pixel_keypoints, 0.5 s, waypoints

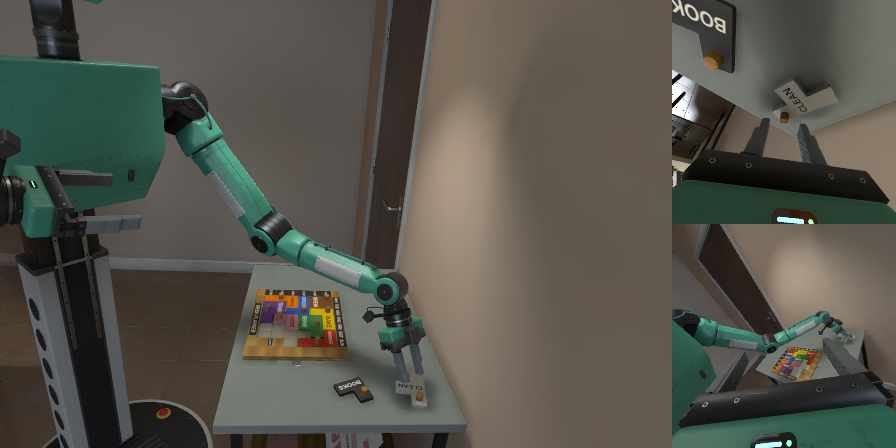R -337 -37 614, 66 -5 75, 64 57 -52, 110. L 182 359 961, 23 97 -4, 78 -16 60, 42. Base. Camera 727, 7 -93 -36

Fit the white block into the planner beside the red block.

R184463500267431500297499500 L569659495589727490571741493 B500500500
